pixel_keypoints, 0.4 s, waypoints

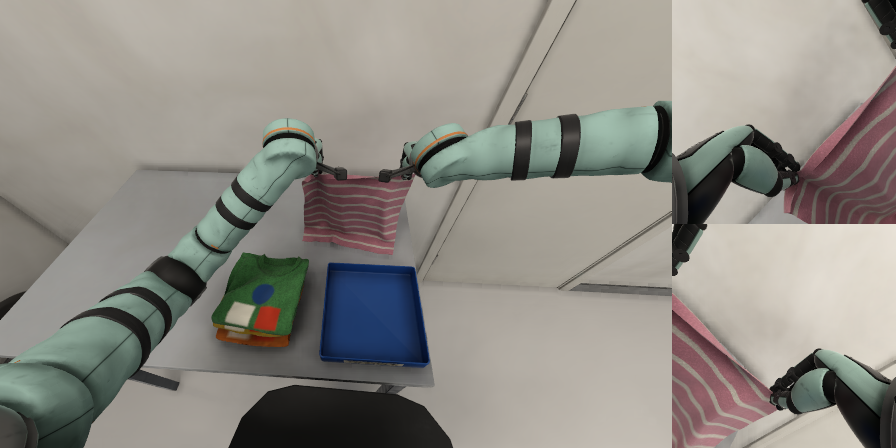R 154 -110 560, 3 42 91, 8 -91 42, 0, tips 13 37 104, 20 42 106, 4 35 104. L -45 -122 573, 2 42 91, -7 91 -42, 0, tips 13 -33 104, 21 -40 105, 4 -40 105. Base. Camera 595, -1 -64 -77

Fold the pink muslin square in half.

R576375588564433574564423572t501514494i497489495m501498499 L476370584481427571482418570t501487495i496509496m500504498 B500500500
